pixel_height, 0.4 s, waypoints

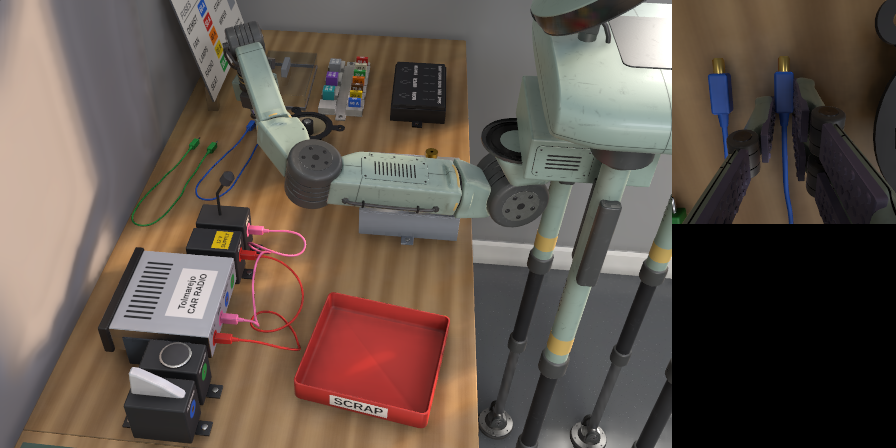R -161 936 1396, 9 97 22, 94 0 -35, 12. Base. Camera 960, 0 66 75, 100 0 0

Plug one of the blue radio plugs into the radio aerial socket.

R260107104503482531488 B500500500
